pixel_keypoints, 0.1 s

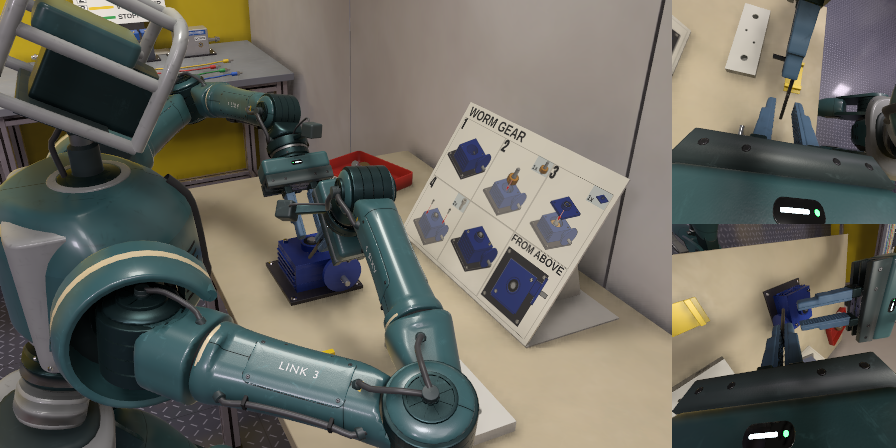R -17 26 1000, -25 32 91, -29 -93 25, 4. L -40 8 1050, 27 93 -25, -92 18 -33, 24. Base. Camera 666, -2 -88 -47

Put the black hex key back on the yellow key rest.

R509485500490533501486515499 L455406498461511499487504498 B500500500
